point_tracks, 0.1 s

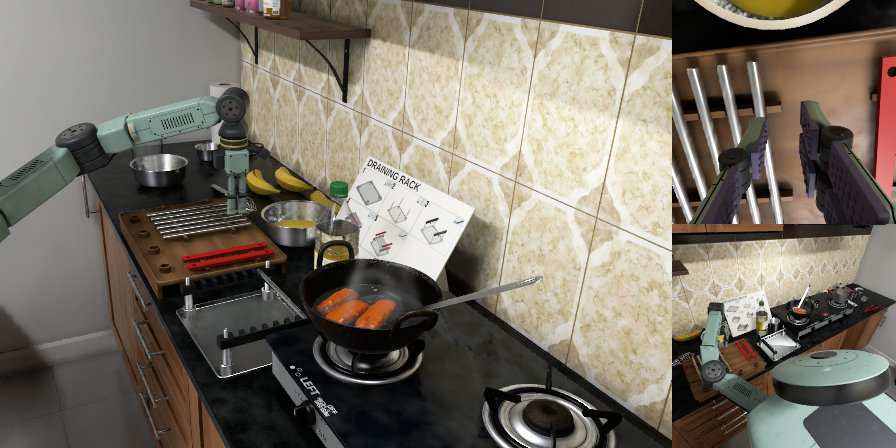R -245 -48 1557, -5 90 43, 36 42 -83, 24. Base. Camera 699, 4 -92 -39
0: (233.2, 156.4, 1.505)
1: (232.0, 199.5, 1.575)
2: (236.2, 206.8, 1.539)
base: (0.000, 0.000, 0.000)

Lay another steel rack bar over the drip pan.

0: (231.7, 155.6, 1.536)
1: (229.7, 199.3, 1.601)
2: (235.7, 205.4, 1.565)
